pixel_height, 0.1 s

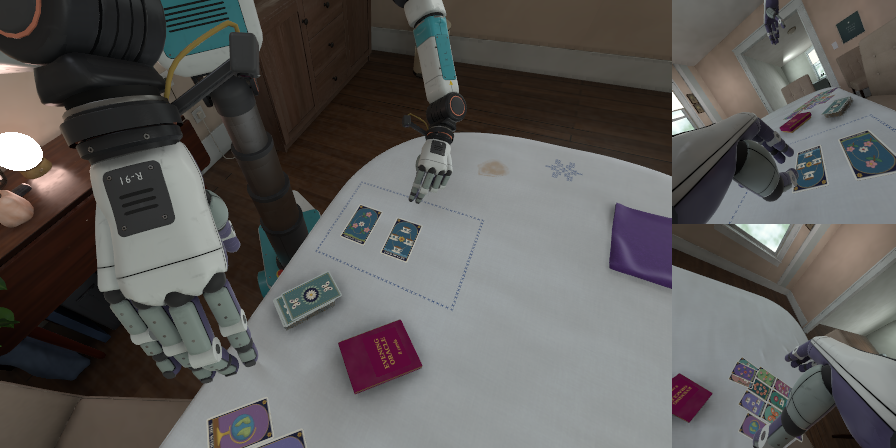R -116 245 113, 0 100 0, 27 0 -96, 93, tips 15 -10 122, 21 103 119, 4 105 123, -13 105 119, -28 101 98. L 134 580 505, -31 85 -42, 13 48 87, 15, tips 15 -32 122, 24 -63 123, 7 -63 122, -9 -31 79, -18 -32 70. Camera 659, -8 80 59, 99 10 0

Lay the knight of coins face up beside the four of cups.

R233292414 L413194083503496503501t500500500i500500500m500500500r500500500l500500501
